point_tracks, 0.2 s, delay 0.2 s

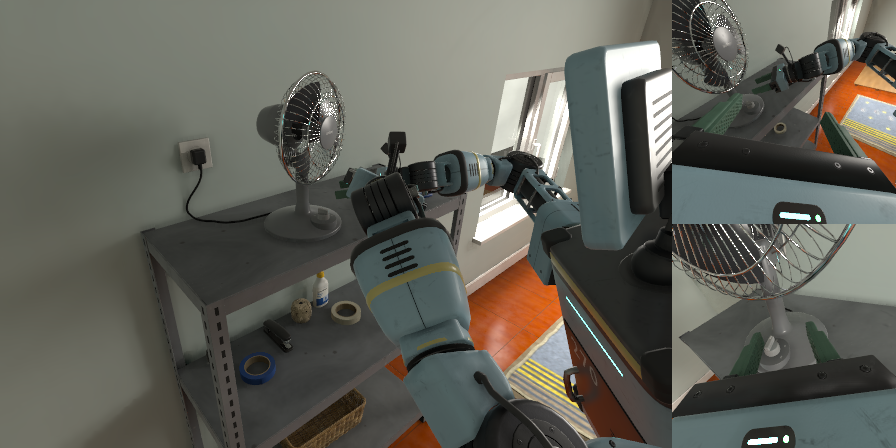R 16 -91 1039, -96 12 26, 17 -47 87, 59. L 90 -65 718, 13 -20 97, 91 42 -3, 110. Camera 995, 1 -89 -45
0: (386.7, 181.3, 1.008)
1: (338.8, 194.4, 1.004)
2: (343.6, 182.5, 1.073)
10: (383.9, 196.2, 0.601)
11: (417.2, 202.3, 0.716)
12: (351.8, 172.4, 0.720)

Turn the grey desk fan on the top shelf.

0: (380.3, 188.0, 1.001)
1: (331.2, 196.1, 0.987)
2: (335.7, 184.4, 1.057)
10: (376.1, 197.9, 0.630)
11: (401.7, 184.3, 0.748)
12: (334.7, 168.9, 0.733)
